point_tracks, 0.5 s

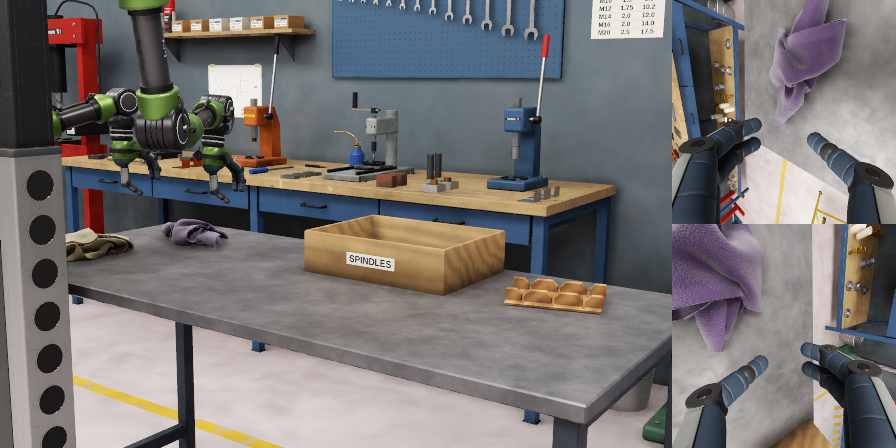R -285 -86 2301, 30 78 55, 51 -61 60, 35, tips 0 -26 146, 12 26 147, -12 27 147. L -523 -114 2328, 34 72 61, -48 69 -54, 50, tips 0 34 145, 12 -33 147, -12 -33 147. Base. Camera 458, 0 -99 -17
0: (214.1, 155.2, 2.235)
1: (224.6, 197.6, 2.284)
2: (236.5, 185.6, 2.317)
3: (0.000, -0.026, 0.146)
4: (0.012, 0.026, 0.147)
5: (-0.012, 0.027, 0.147)
10: (124.0, 148.1, 2.255)
11: (137.8, 190.1, 2.309)
12: (152.9, 173.4, 2.347)
13: (0.000, 0.034, 0.145)
14: (0.012, -0.033, 0.147)
15: (-0.012, -0.033, 0.147)
base: (0.000, 0.000, 0.000)

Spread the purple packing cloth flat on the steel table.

0: (203.7, 171.7, 2.227)
1: (208.2, 216.6, 2.258)
2: (220.8, 208.6, 2.294)
3: (0.000, -0.024, 0.146)
4: (0.012, 0.024, 0.147)
5: (-0.012, 0.023, 0.146)
